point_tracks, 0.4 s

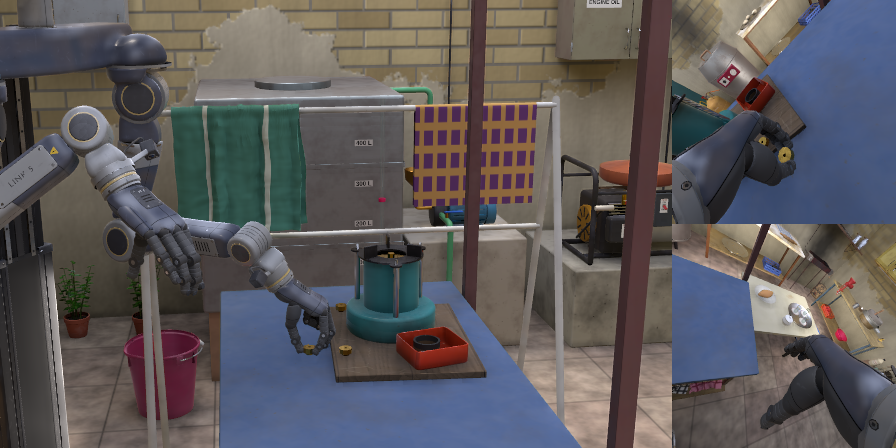R -252 78 1288, 0 97 26, 88 12 -46, 96, tips 15 -12 123, 21 106 124, 4 106 125, -13 107 122, -28 104 102. L -52 242 1733, 1 97 25, -100 0 4, 17, tips 15 -29 124, 23 -60 125, 7 -63 125, -10 -43 56, -22 -42 51. Base. Camera 735, -1 -97 -26
0: (158.5, 196.3, 1.257)
1: (132.5, 270.5, 1.315)
2: (195.1, 282.1, 1.261)
3: (0.015, -0.012, 0.123)
4: (0.021, 0.106, 0.124)
5: (0.004, 0.106, 0.125)
6: (-0.013, 0.107, 0.122)
7: (-0.028, 0.104, 0.102)
10: (307.5, 288.1, 1.703)
11: (299.2, 345.8, 1.734)
12: (318.0, 345.9, 1.732)
13: (0.015, -0.029, 0.124)
14: (0.023, -0.060, 0.125)
15: (0.007, -0.063, 0.125)
16: (-0.010, -0.043, 0.056)
17: (-0.022, -0.042, 0.051)
base: (0.000, 0.000, 0.000)

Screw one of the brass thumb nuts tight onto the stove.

0: (158.6, 196.3, 1.257)
1: (132.5, 270.5, 1.315)
2: (195.2, 282.1, 1.261)
10: (334.7, 249.5, 1.720)
11: (329.7, 307.7, 1.749)
12: (340.8, 307.0, 1.752)
13: (0.016, -0.041, 0.121)
14: (0.023, -0.055, 0.124)
15: (0.006, -0.056, 0.122)
16: (-0.010, -0.044, 0.055)
17: (-0.021, -0.042, 0.051)
